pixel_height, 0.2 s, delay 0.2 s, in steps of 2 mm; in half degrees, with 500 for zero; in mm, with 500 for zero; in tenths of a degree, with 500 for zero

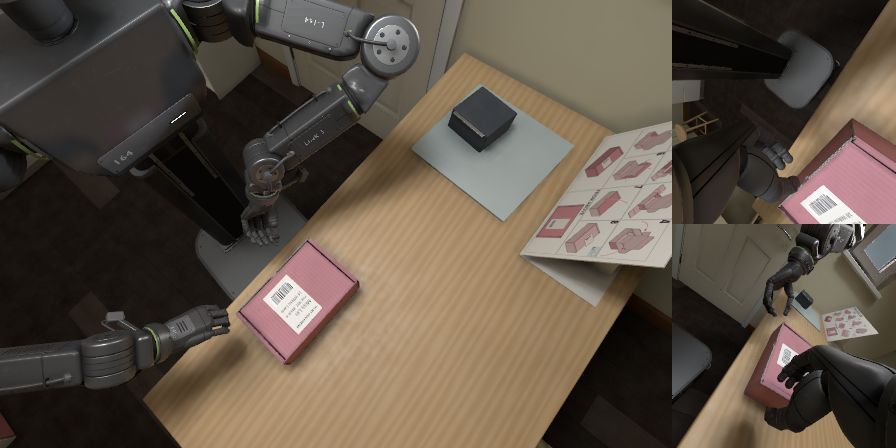R -318 739 72, 2 100 -2, 80 -1 60, 34, tips 12 16 105, 18 62 105, 3 63 105, -10 63 102, -23 65 92. L -205 761 256, 18 61 -77, 65 -66 -37, 16, tips 13 -25 104, 18 -54 105, 4 -54 106, -11 -54 102, -23 -56 92. Base. Camera 1669, -8 93 35, 100 8 0

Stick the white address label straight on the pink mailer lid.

R193333467500500501501t500501500i500500500m500500500r500500500l500500500 L271239454500500500501t500499500i500500500m500500500r500500500l500500500 B500500500
